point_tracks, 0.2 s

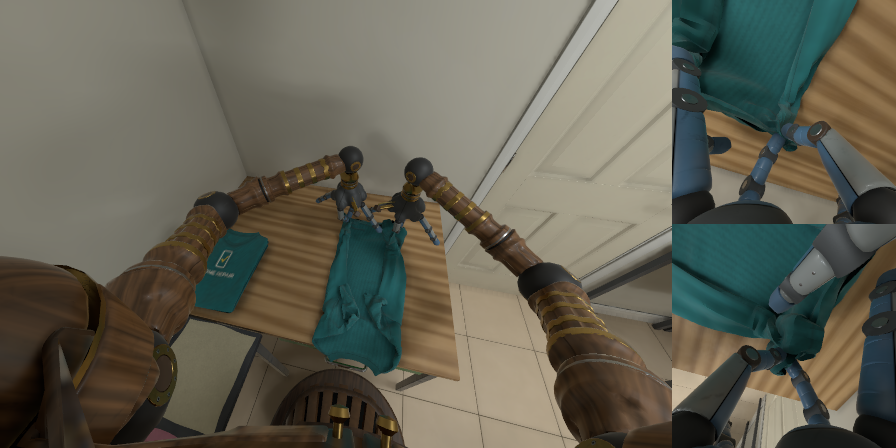R 249 17 891, 1 61 79, 54 -67 51, 3, tips 0 -9 178, 143 0 160, 0 14 180, -146 0 158. L 48 -28 923, 1 61 79, -54 67 -51, 0, tips 0 9 178, 142 0 161, 0 -11 178, -146 0 158. Base. Head 11 49. Camera 1595, 0 -65 -76
0: (404.7, 206.9, 0.796)
1: (396.4, 229.1, 0.885)
2: (398.7, 225.2, 0.897)
3: (0.000, -0.009, 0.178)
4: (0.143, 0.000, 0.160)
5: (0.000, 0.014, 0.180)
6: (-0.146, 0.000, 0.158)
10: (347.6, 195.5, 0.829)
11: (345.3, 217.8, 0.918)
12: (347.8, 214.5, 0.929)
13: (0.000, 0.009, 0.178)
14: (0.142, 0.000, 0.161)
15: (0.000, -0.011, 0.178)
16: (-0.146, 0.000, 0.158)
base: (0.000, 0.000, 0.000)
head: (0.184, 0.855)

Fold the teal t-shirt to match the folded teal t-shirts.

0: (405.8, 207.8, 0.772)
1: (397.4, 229.9, 0.863)
2: (399.4, 226.4, 0.873)
3: (0.000, -0.001, 0.173)
4: (0.147, 0.000, 0.156)
5: (0.000, 0.005, 0.175)
6: (-0.146, 0.000, 0.157)
10: (346.9, 195.9, 0.804)
11: (344.6, 218.5, 0.895)
12: (347.1, 215.3, 0.905)
13: (0.000, 0.001, 0.173)
14: (0.146, 0.000, 0.158)
15: (0.000, -0.003, 0.174)
